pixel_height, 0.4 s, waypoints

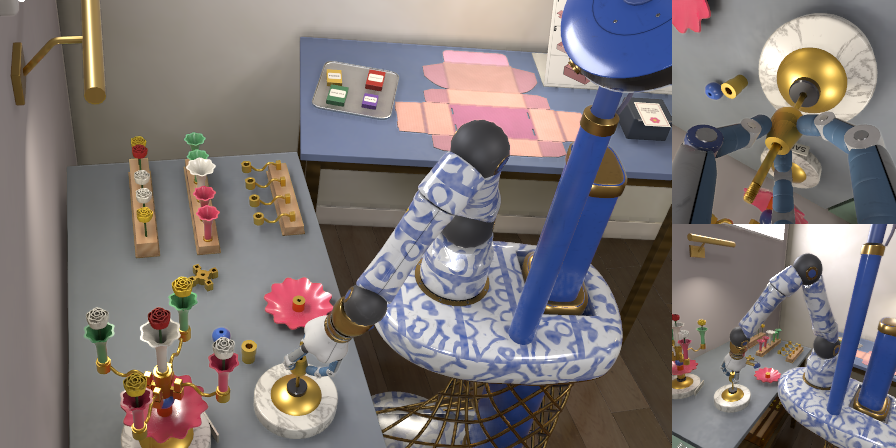R 65 1350 1072, -38 91 19, 1 21 -98, 27, tips 0 -22 147, 19 11 146, -19 10 147. Base. Camera 1489, 7 68 73, 100 -10 0

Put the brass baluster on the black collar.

R300374097504500510485t500504498i496498500m505498498 B500500500
